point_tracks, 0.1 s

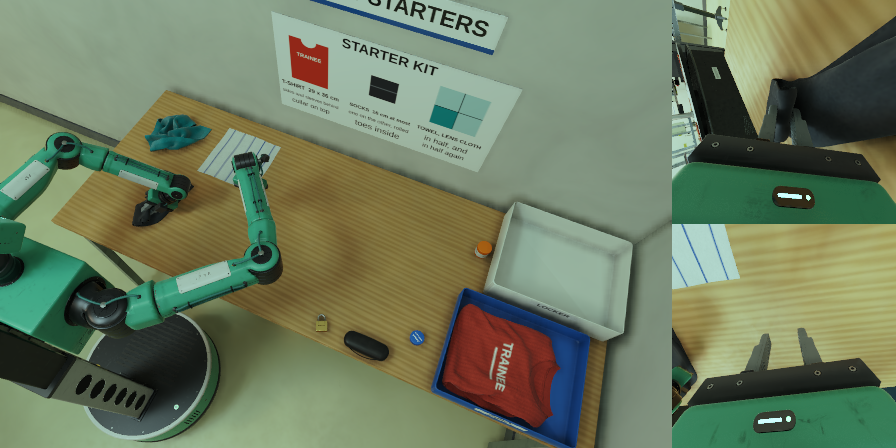R -301 -97 1568, -4 47 88, 92 36 -15, 40. L -735 -53 1662, -78 40 49, 62 30 73, 22. Base. Camera 2303, 3 -48 -88
0: (248.5, 178.4, 1.462)
1: (246.0, 193.8, 1.572)
2: (260.6, 199.5, 1.563)
10: (164.5, 196.4, 1.602)
11: (151.6, 211.2, 1.677)
12: (141.6, 207.7, 1.646)
base: (0.000, 0.000, 0.000)

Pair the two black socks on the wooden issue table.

10: (165.3, 196.1, 1.602)
11: (152.4, 210.9, 1.676)
12: (142.4, 207.5, 1.646)
